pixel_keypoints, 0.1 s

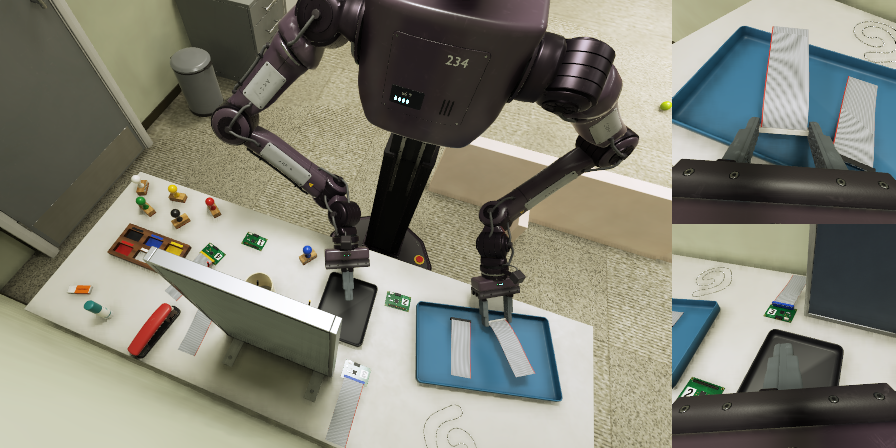R 33 182 882, 5 100 3, -100 6 -7, 0. L 433 257 928, 12 98 15, -99 13 -11, 54. Base. Camera 1741, 2 -50 -87

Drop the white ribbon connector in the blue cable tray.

R509535500 L656577501642645499674636502 B500500500
